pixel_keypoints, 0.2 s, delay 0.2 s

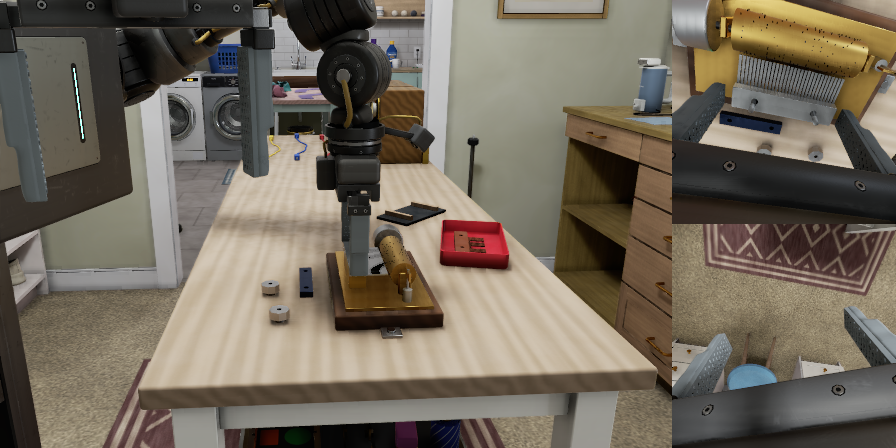R -103 -33 334, 0 95 30, 89 -14 43, 110. L 22 29 732, 0 96 30, 7 30 -95, 108. Camera 307, 0 -95 -30

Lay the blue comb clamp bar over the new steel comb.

R294102500 L507339490511511490503466491
